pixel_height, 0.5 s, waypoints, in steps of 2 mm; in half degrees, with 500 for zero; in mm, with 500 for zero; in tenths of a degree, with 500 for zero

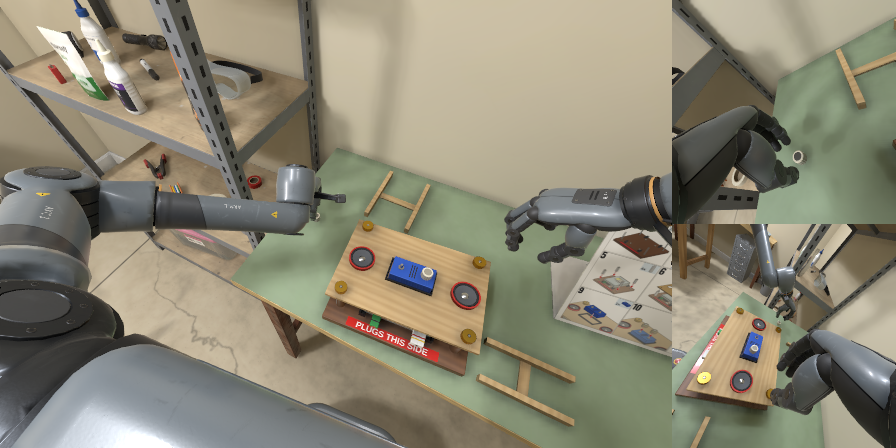R 310 405 255, 1 100 -1, -76 1 65, 27, tips 16 25 123, 25 69 125, 6 69 124, -13 40 66. L -60 616 514, -1 100 -1, -2 -1 -100, 35, tips 17 -21 123, 26 -72 125, 6 -73 125, -13 -40 66. Base. Camera 1494, 0 80 60, 100 0 0

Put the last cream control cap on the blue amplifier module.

R530247545500500500501t500499500i500500500m500500500r500500499 L316215418500500500499t500500500i500500500r500500500 B500500500
